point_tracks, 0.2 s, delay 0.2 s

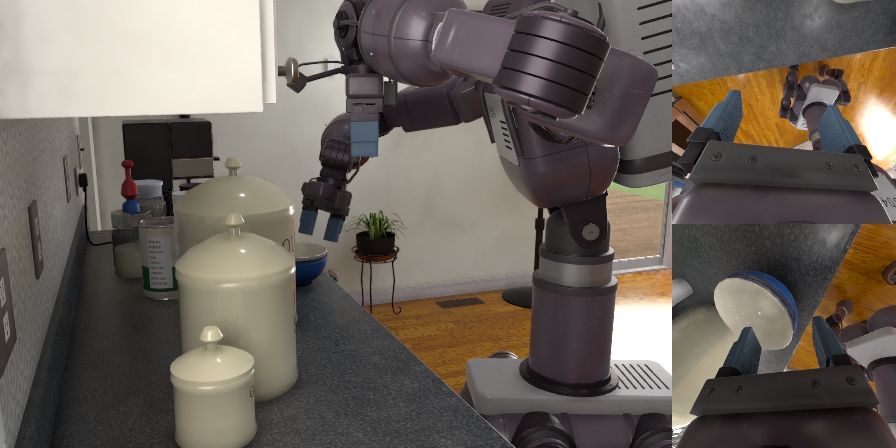R -37 18 1450, -25 97 -6, 71 22 67, 64. L 43 -119 1002, 1 98 21, 5 -22 98, 94. Camera 429, -1 -98 -21
0: (331.8, 178.3, 1.457)
1: (303.8, 227.2, 1.422)
2: (331.9, 235.5, 1.478)
10: (363.6, 61.7, 0.976)
11: (364.0, 140.2, 1.058)
12: (363.6, 147.7, 0.946)

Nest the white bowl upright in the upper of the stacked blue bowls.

0: (335.3, 149.8, 1.452)
1: (302.1, 196.4, 1.406)
2: (340.0, 209.1, 1.483)
10: (363.7, 61.5, 0.976)
11: (364.1, 140.0, 1.057)
12: (363.7, 147.5, 0.946)
